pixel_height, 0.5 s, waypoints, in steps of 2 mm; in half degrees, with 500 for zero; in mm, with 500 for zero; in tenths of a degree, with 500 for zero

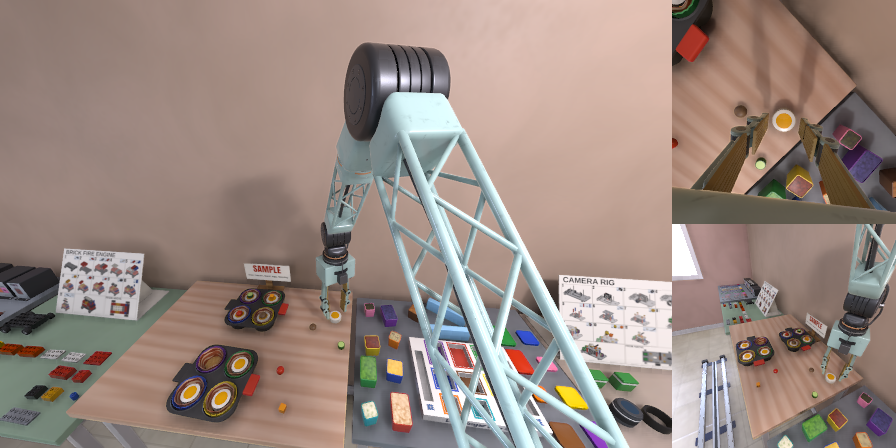R -3 690 654, 0 100 0, 88 0 48, 62. Base. Camera 1597, 0 44 90, 100 0 0

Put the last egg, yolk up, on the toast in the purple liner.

R334311443500501500500 B500500500
